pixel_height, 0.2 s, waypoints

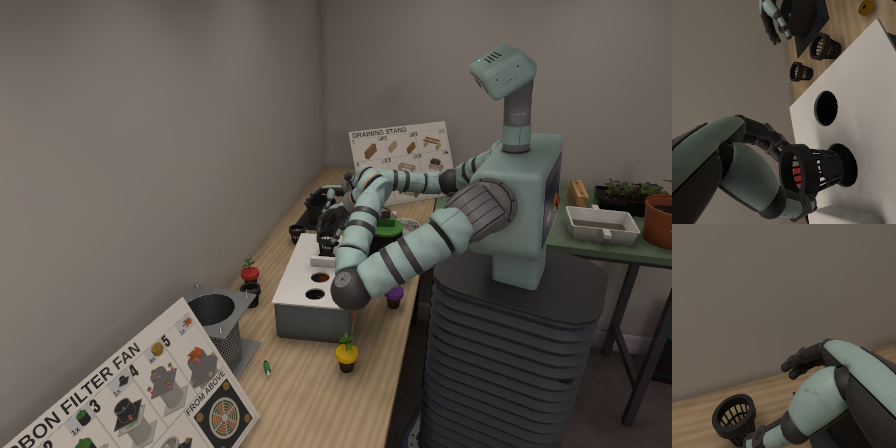R -74 721 1484, -60 60 -53, -66 -1 75, 71, tips 13 -3 104, 18 81 105, 3 82 105. L -27 647 1157, -46 85 -27, 50 0 -87, 48, tips 14 -9 105, 20 -70 105, 5 -70 105. Base. Camera 829, 0 47 88, 100 1 0

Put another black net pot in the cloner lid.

R309212093502499498499t500500500m500501500 L326234182499501499486t499489499i500506500m500506499 B500500500
